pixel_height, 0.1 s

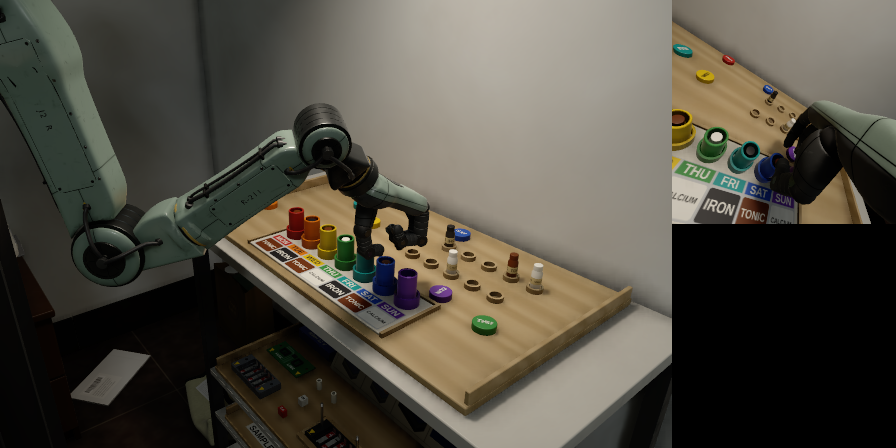R 90 442 824, 4 100 3, 88 -5 47, 11, tips 22 35 128, 23 77 131, 8 52 89, -13 48 80. Base. Camera 528, 0 43 91, 100 0 0

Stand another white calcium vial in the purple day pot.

R407245094499500499501t500499500i500500500m500500500r500500500 B500500500
